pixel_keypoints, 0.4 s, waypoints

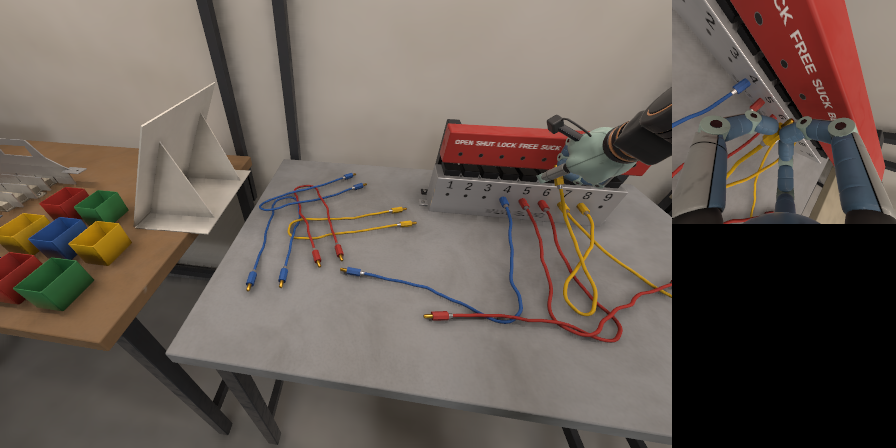R 459 -108 567, 13 8 99, 92 -39 -9, 8, tips 0 -16 133, 3 2 126, -13 10 133. Base. Camera 1318, 0 -75 -66

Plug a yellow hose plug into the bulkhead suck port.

R791433483740459482752455477t500502499i500500500m502497499
